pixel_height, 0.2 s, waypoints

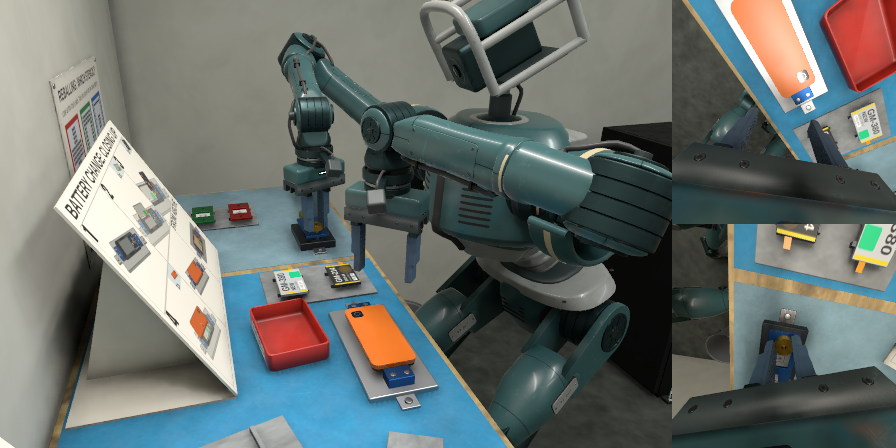R -43 393 944, 0 100 1, -78 0 -63, 23. L 67 362 694, -1 100 -1, -88 0 47, 70. Base. Camera 442, 0 39 92, 100 1 0

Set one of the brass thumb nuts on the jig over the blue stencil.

R315223047500558501494 L383266081 B500500500
